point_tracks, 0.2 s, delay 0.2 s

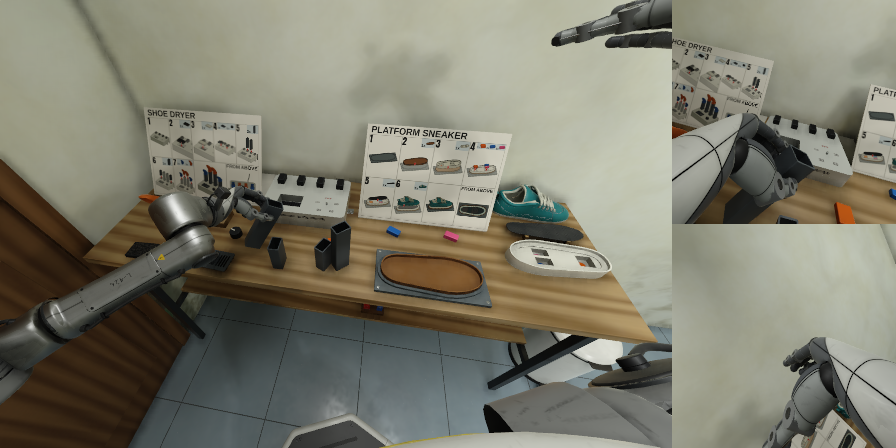R 347 -267 346, -42 -42 80, 89 -36 28, 104, tips 9 -10 133, 25 112 135, 7 113 135, -11 113 131. L -180 -32 689, 69 33 65, 29 69 -66, 25, tips 15 -30 134, 26 -72 135, 7 -72 135, -12 -47 60. Base. Camera 633, 0 -69 -73
0: (747.6, -2.1, 0.250)
1: (565.1, 30.2, 0.329)
2: (621.2, 17.3, 0.364)
3: (0.009, -0.010, 0.133)
4: (0.025, 0.112, 0.135)
5: (0.007, 0.113, 0.135)
6: (-0.011, 0.113, 0.131)
10: (223.9, 192.4, 0.612)
11: (268.3, 216.7, 0.674)
12: (266.3, 205.5, 0.704)
13: (0.015, -0.030, 0.134)
14: (0.026, -0.072, 0.135)
15: (0.007, -0.072, 0.135)
16: (-0.012, -0.047, 0.060)
base: (0.000, 0.000, 0.000)

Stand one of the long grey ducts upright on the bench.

0: (747.4, -2.0, 0.250)
1: (565.0, 30.2, 0.329)
2: (621.2, 17.3, 0.364)
10: (211.1, 205.2, 0.605)
11: (261.2, 213.6, 0.675)
12: (257.6, 206.7, 0.693)
13: (0.016, -0.051, 0.128)
14: (0.025, -0.063, 0.133)
15: (0.007, -0.062, 0.132)
16: (-0.011, -0.046, 0.060)
